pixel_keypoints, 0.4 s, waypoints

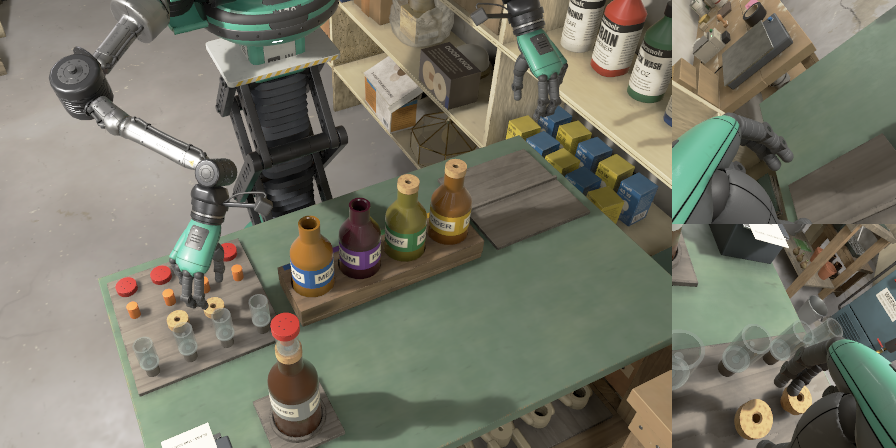R -233 120 1235, 2 70 71, -41 66 -63, 49, tips 15 15 125, 24 79 126, 6 79 125, -10 40 66, -21 39 59. L 381 -238 1319, 2 70 71, -48 -62 63, 53, tips 15 -13 124, 24 -80 126, 7 -81 125, -10 -40 66, -22 -40 59. Base. Camera 1043, -3 -70 -71

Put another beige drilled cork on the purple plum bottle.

R365543514386586514364629512i500500500m500500500r500500500l500500500 L703238500680306499702332501t500500500i500500500m500500500r500500500l500500500 B500500500
